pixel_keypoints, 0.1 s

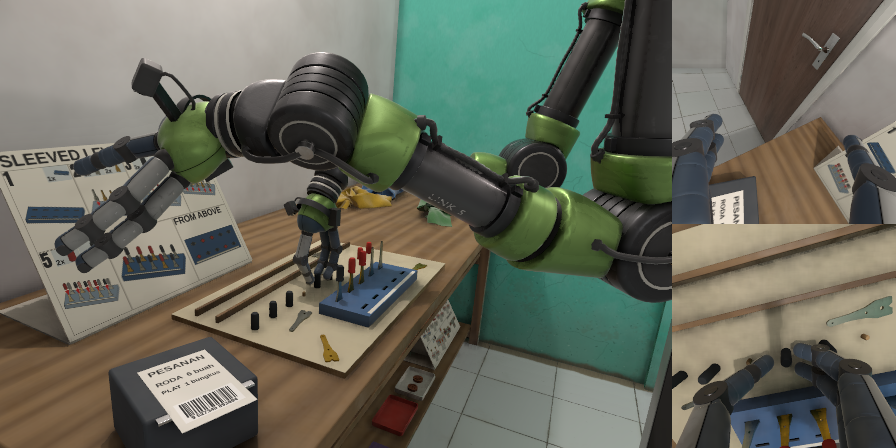R -37 93 877, -4 96 27, 59 -20 78, 21, tips 0 -20 146, 12 18 147, -12 18 147. L -233 -21 432, -86 50 -6, -38 -56 74, 126, tips 0 75 145, 12 -74 147, -12 -74 147. Base. Camera 364, 4 -96 -27

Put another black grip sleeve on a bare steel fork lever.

R482482501472579498487568503t500500500i500500500m500500500 L364370500i500500500 B500500500
